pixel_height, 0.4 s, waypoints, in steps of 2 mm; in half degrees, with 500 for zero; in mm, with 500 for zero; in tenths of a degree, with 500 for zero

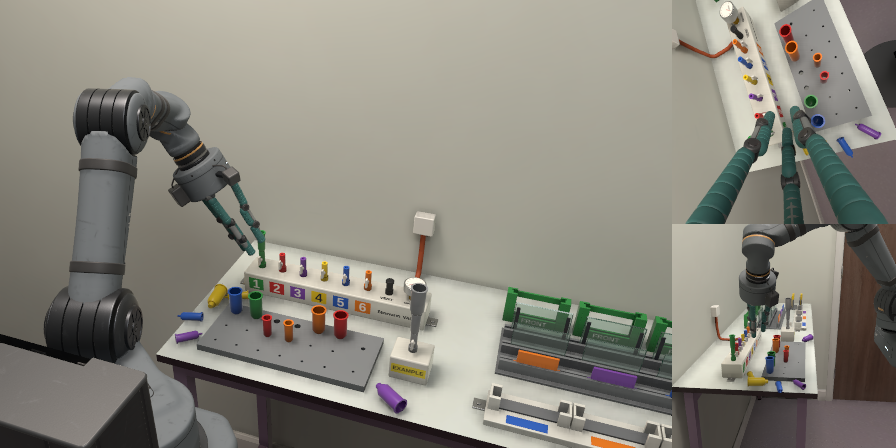R -157 662 1063, 48 88 -3, 2 -4 -100, 29. Base. Camera 1641, 1 50 87, 100 -2 0

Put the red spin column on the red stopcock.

R261277479521556542500 B500500500
